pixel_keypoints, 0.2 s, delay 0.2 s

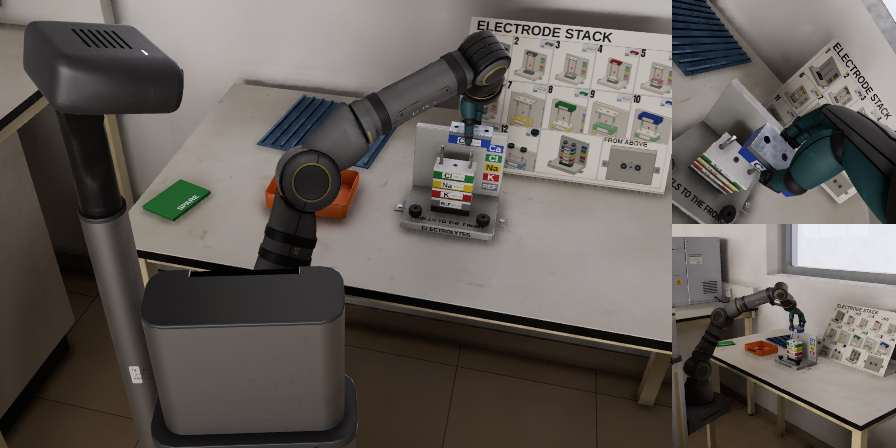R 233 -159 1288, 1 79 61, 25 -59 77, 29, tips 12 17 104, 18 59 105, 3 59 105. Base. Camera 843, -1 -80 -61

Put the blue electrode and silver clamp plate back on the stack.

R626275513618376517620362508t501517496i499489497m500495499 B500500500
